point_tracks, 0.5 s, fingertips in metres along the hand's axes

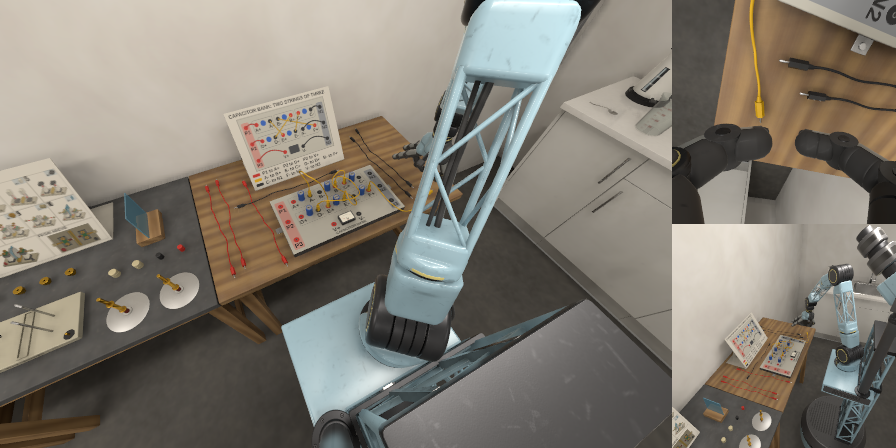R 332 -189 923, 5 44 90, -68 -64 35, 18, tips 0 -22 158, 30 125 157, 0 19 160, -30 125 157. Base. Camera 789, 0 -56 -83
0: (435.2, 148.9, 0.815)
1: (429.3, 174.7, 0.916)
2: (421.1, 168.9, 0.929)
3 thumb: (0.000, -0.022, 0.158)
4 index: (0.030, 0.125, 0.157)
5 middle: (0.000, 0.019, 0.160)
6 ring: (-0.030, 0.125, 0.157)
base: (0.000, 0.000, 0.000)

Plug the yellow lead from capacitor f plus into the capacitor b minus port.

0: (435.4, 154.6, 0.822)
1: (430.4, 178.6, 0.924)
2: (422.4, 172.6, 0.938)
4 index: (0.030, 0.126, 0.156)
6 ring: (-0.030, 0.126, 0.156)
base: (0.000, 0.000, -0.001)
